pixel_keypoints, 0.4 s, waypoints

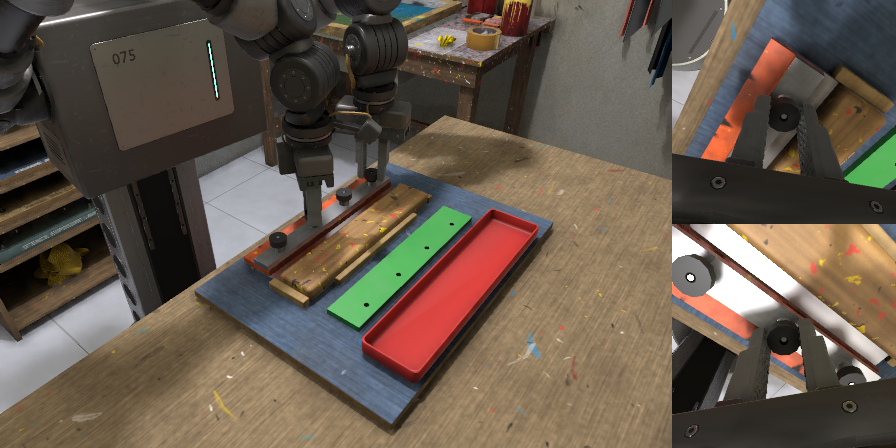R -35 -19 777, 2 81 59, 20 57 -79, 24. L 60 -89 871, 2 81 59, 94 18 -27, 23. Camera 507, -2 -81 -59

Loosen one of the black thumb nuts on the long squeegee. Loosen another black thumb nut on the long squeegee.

R472372500470466504482494496 L536320499551422501519419497
